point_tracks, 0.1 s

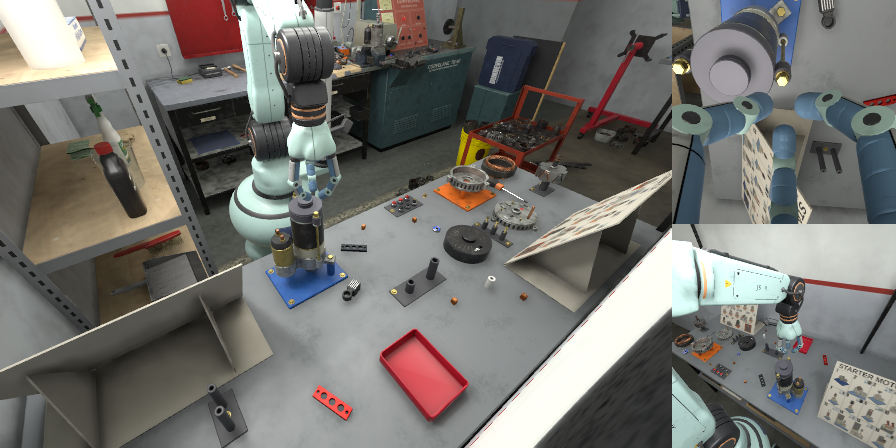R -45 -69 624, 1 76 65, 20 63 -75, 19, tips 0 -18 147, 15 9 147, -15 9 147. Base. Camera 658, -1 -76 -65
0: (309.5, 134.9, 0.546)
1: (311.9, 184.8, 0.638)
2: (314.6, 195.0, 0.609)
3: (0.000, -0.018, 0.147)
4: (0.015, 0.009, 0.147)
5: (-0.015, 0.009, 0.147)
base: (0.000, 0.000, 0.000)

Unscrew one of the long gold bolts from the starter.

0: (309.5, 135.2, 0.547)
1: (312.0, 185.0, 0.639)
2: (314.5, 195.3, 0.609)
